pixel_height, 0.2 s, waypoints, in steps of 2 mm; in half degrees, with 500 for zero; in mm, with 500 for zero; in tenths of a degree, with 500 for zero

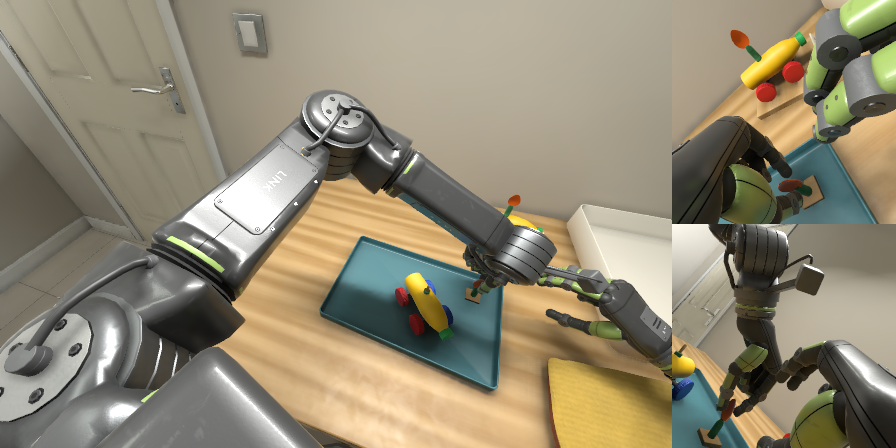R 377 438 267, -50 57 66, -35 -82 45, 56, tips 15 11 124, 24 82 125, 7 82 125, -10 40 66, -22 39 60. L 299 487 332, 0 100 0, -41 0 -91, 6, tips 15 -32 124, 16 -62 125, 6 -44 75, -10 -40 66, -21 -39 60. Base. Camera 1349, 0 69 72, 100 0 0

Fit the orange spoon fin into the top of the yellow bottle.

R550296456500500500501t500500500m500500500r500500500l500500500 L481282430500501500495t500495500i500503501m500500500r500500500l500500500 B500500500
